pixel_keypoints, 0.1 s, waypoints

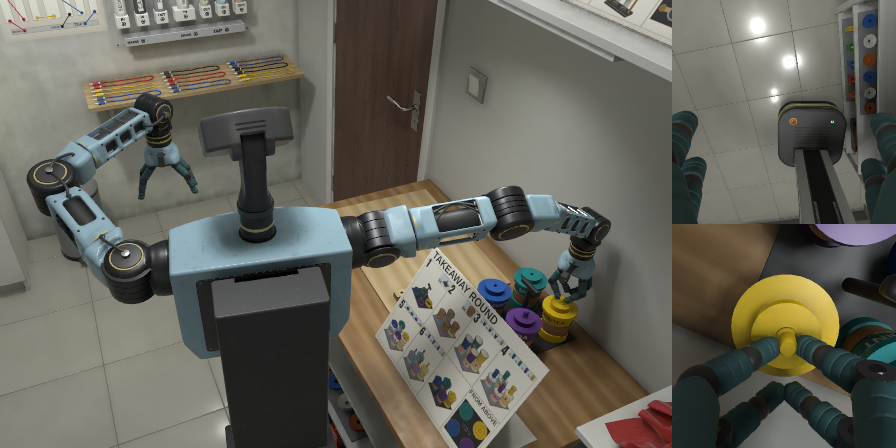R 593 178 1546, -1 80 61, -77 -39 50, 8, tips 18 -10 131, 19 15 132, -19 6 130, -19 -6 130. L -432 -93 1550, -2 79 61, 97 -12 19, 112, tips 19 66 131, 19 -66 131, -19 -66 131, -19 66 131. Base. Camera 1207, 2 -79 -61

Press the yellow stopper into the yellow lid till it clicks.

R740549500732604501724599499t500499500i500501500m500501500r500499500 L325384500358441500306449500 B499500500
